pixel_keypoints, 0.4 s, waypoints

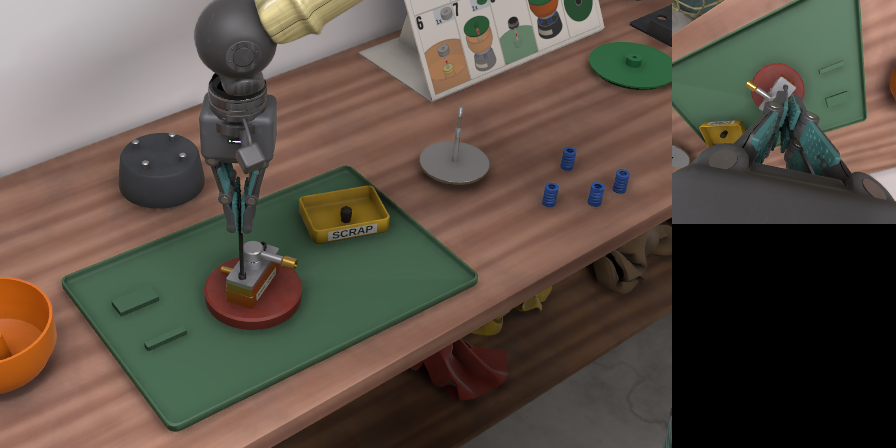R -112 -18 1276, -3 77 64, -100 -5 1, 4. Camera 957, 3 -77 -63

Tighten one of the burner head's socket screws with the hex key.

R405357503415484501399479504
